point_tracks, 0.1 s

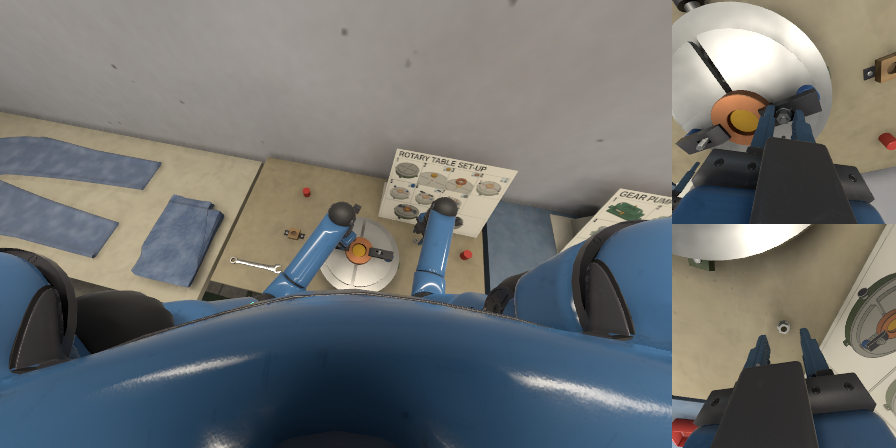R 336 50 898, 0 43 90, -21 -88 42, 45. L 17 69 818, 0 42 91, -69 -65 30, 27. Base. Camera 890, 0 -42 -91
0: (430.2, 222.5, 0.790)
1: (421.8, 242.9, 0.884)
2: (415.9, 228.2, 0.911)
10: (340.3, 228.8, 0.709)
11: (335.0, 237.4, 0.825)
12: (344.1, 246.2, 0.811)
base: (0.000, 0.000, 0.000)

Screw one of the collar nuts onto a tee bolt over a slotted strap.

0: (430.2, 222.5, 0.789)
1: (421.8, 242.9, 0.884)
2: (415.9, 228.2, 0.911)
10: (340.2, 228.8, 0.709)
11: (337.6, 239.9, 0.821)
12: (341.5, 243.7, 0.815)
